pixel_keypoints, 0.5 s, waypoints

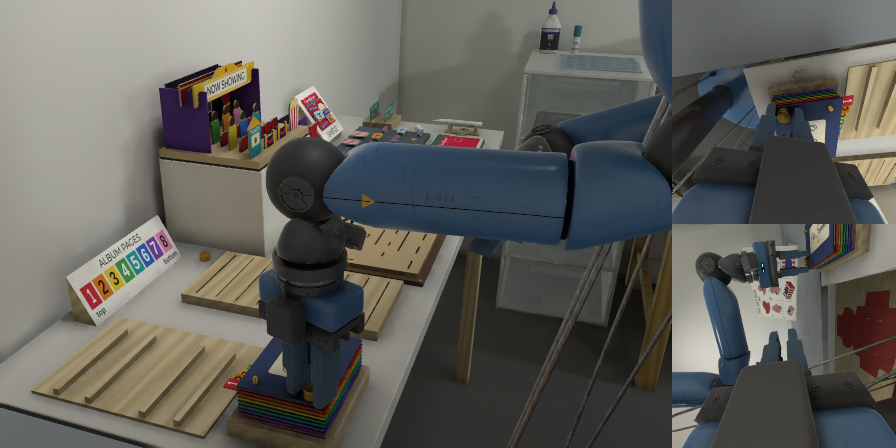R 171 16 759, -53 50 -68, 1 81 59, 13. L -24 164 678, 0 91 42, -78 -26 57, 25. Base. Camera 509, 0 -91 -42

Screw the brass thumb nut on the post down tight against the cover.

L473585500454745469495729530 B500500500
